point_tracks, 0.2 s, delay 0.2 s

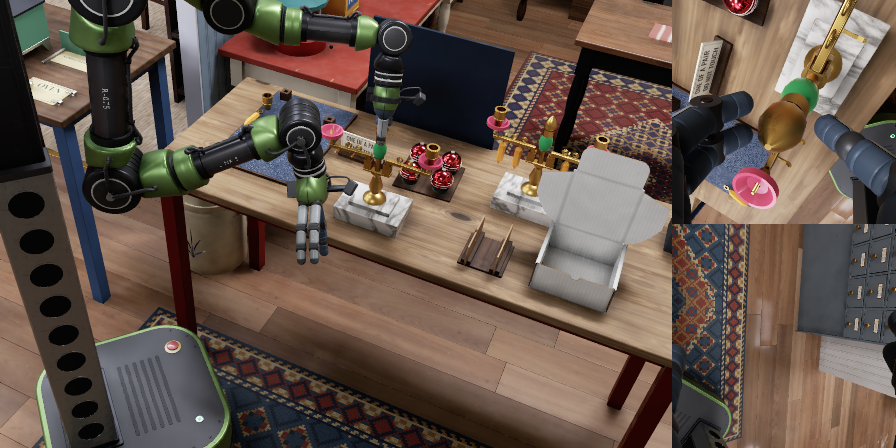R -36 51 1357, 6 100 4, -17 5 -98, 126, tips 0 -75 146, 12 74 147, -12 74 147. L 107 -217 1712, -2 51 86, -14 85 -51, 40, tips 0 29 145, 12 -28 147, -12 -28 146. Base. Camera 1221, 5 -75 -66
0: (311.1, 185.2, 1.352)
1: (322.6, 247.4, 1.429)
2: (306.7, 254.7, 1.285)
3: (0.000, -0.075, 0.146)
4: (0.012, 0.074, 0.147)
5: (-0.012, 0.074, 0.147)
10: (385.4, 94.3, 1.610)
11: (380.1, 139.0, 1.697)
12: (382.9, 118.7, 1.728)
13: (0.000, 0.029, 0.145)
14: (0.012, -0.028, 0.147)
15: (-0.012, -0.028, 0.146)
base: (0.000, 0.000, 0.000)

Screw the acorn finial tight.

0: (311.1, 185.2, 1.352)
1: (322.6, 247.3, 1.429)
2: (306.7, 254.6, 1.286)
10: (401.4, 91.1, 1.623)
11: (392.2, 136.1, 1.708)
12: (372.6, 120.9, 1.719)
13: (0.000, 0.028, 0.145)
14: (0.012, -0.026, 0.146)
15: (-0.012, -0.027, 0.146)
